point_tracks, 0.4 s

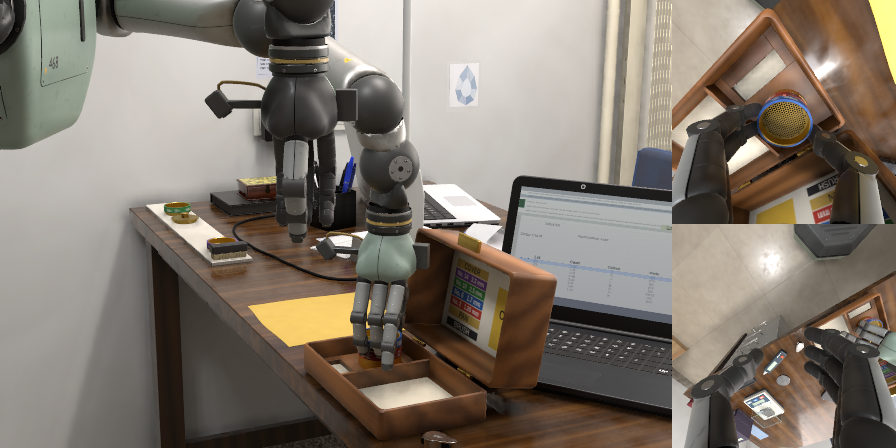R -36 -7 1050, 1 97 24, 8 -24 97, 46, tips 0 -33 145, 23 31 146, 0 31 146, -23 31 146. L 69 150 1358, 0 97 24, 34 -23 91, 50, tips 0 34 145, 23 -33 146, 0 -33 147, -23 -78 145. Base. Camera 529, 0 -97 -24
0: (298.7, 99.4, 1.021)
1: (296.7, 224.0, 1.017)
2: (303.7, 209.1, 1.082)
3: (0.000, -0.033, 0.145)
4: (0.023, 0.031, 0.146)
5: (0.000, 0.031, 0.146)
6: (-0.023, 0.031, 0.146)
10: (387.6, 248.8, 1.329)
11: (394.4, 327.4, 1.390)
12: (379.1, 344.7, 1.326)
13: (0.000, 0.034, 0.145)
14: (0.023, -0.033, 0.146)
15: (0.000, -0.033, 0.147)
16: (-0.023, -0.078, 0.145)
base: (0.000, 0.000, 0.000)

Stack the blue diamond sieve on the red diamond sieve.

0: (298.8, 99.4, 1.022)
1: (296.9, 223.9, 1.018)
2: (303.9, 209.2, 1.082)
4: (0.023, 0.031, 0.147)
5: (0.000, 0.031, 0.147)
6: (-0.023, 0.031, 0.147)
10: (387.7, 249.1, 1.329)
11: (394.7, 327.5, 1.390)
12: (379.2, 345.3, 1.325)
13: (0.000, 0.035, 0.145)
14: (0.023, -0.034, 0.146)
15: (0.000, -0.034, 0.147)
